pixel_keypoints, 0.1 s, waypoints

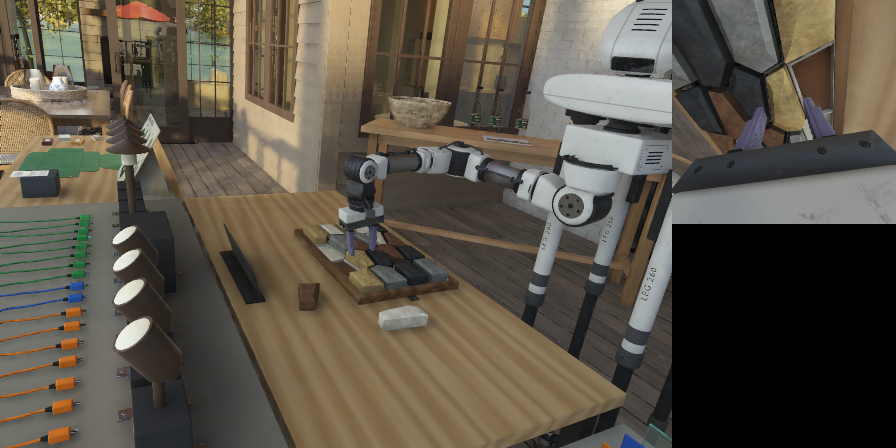R 70 65 1269, 4 90 43, -90 21 -37, 52. Base. Camera 564, 8 -93 -35

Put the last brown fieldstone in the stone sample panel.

R515470456532530457498538455 B500500500
